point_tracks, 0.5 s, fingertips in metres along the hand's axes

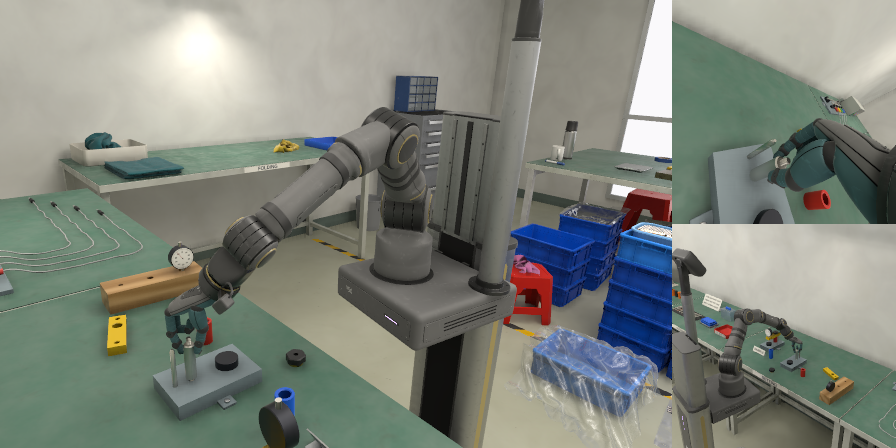R -238 199 755, -3 95 31, -97 -10 20, 5, tips 10 26 105, 17 50 106, 5 38 58. Base. Camera 1324, 3 -95 -32
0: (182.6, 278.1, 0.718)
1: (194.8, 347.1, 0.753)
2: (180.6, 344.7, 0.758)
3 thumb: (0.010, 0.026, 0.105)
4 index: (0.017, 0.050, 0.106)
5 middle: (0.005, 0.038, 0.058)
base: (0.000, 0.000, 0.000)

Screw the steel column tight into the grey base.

0: (182.7, 278.3, 0.717)
1: (196.8, 347.5, 0.752)
2: (178.7, 344.5, 0.758)
3 thumb: (0.015, 0.022, 0.105)
4 index: (0.013, 0.056, 0.106)
5 middle: (0.005, 0.038, 0.057)
